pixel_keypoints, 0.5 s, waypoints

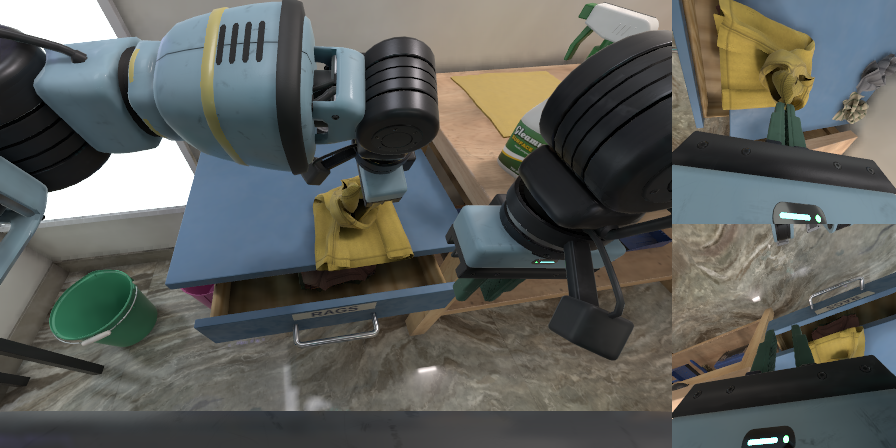R 163 76 303, 0 61 79, -100 -1 0, 22. L 53 -65 431, 1 20 98, -16 -97 20, 2. Base. Head 0 52. Camera 566, 0 -62 -79

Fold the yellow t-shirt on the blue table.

R702502498 L546419424531453447534478444 B535511487
